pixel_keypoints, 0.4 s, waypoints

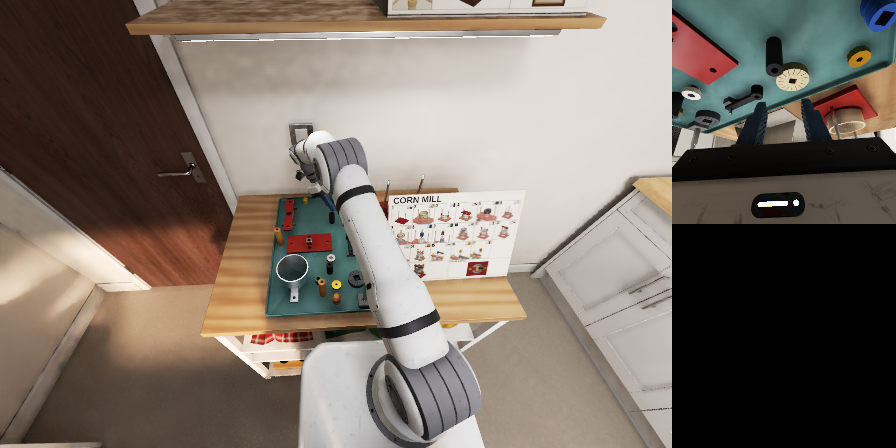R -3 -76 943, 49 71 50, 42 -70 58, 40. Base. Head -2 50. Camera 1637, 0 -65 -76

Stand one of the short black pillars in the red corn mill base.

R477441521492484520498469521 B500500500
